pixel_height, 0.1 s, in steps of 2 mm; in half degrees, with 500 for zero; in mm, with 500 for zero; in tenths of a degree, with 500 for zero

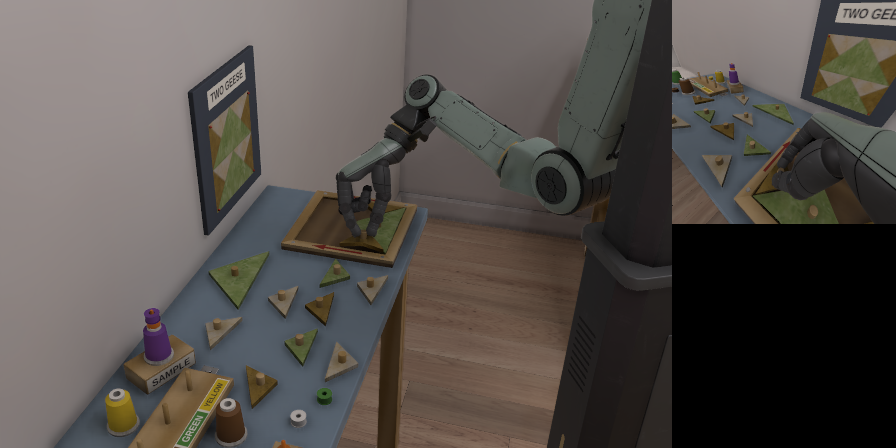R 47 704 1150, 2 89 -46, -100 2 0, 0, tips 20 44 149, 22 71 150, 8 53 84, -13 49 75. Base. Camera 1603, 0 52 86, 100 1 0

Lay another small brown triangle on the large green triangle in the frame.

R363229446500500500500t501504499i501496499m500500500r500500500 B500500500
